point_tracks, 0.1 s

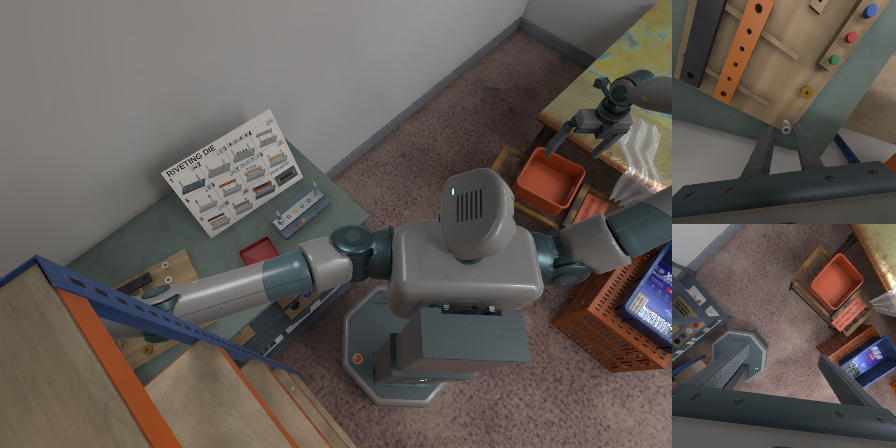R 711 -214 1111, 3 42 91, 100 2 -4, 128. L -683 381 1101, -4 62 79, 95 26 -16, 34. Base. Camera 1253, -3 -42 -91
0: (595.5, 125.7, 1.002)
1: (545.9, 151.5, 1.114)
2: (596.2, 152.3, 1.108)
10: (86.7, 335.6, 1.007)
11: (114.2, 353.6, 1.097)
12: (98.6, 347.8, 1.106)
base: (0.000, 0.000, 0.000)

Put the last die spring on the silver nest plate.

0: (595.5, 125.7, 1.001)
1: (545.9, 151.6, 1.113)
2: (596.2, 152.4, 1.107)
10: (86.0, 350.4, 1.012)
11: (111.6, 368.3, 1.100)
12: (97.0, 360.8, 1.110)
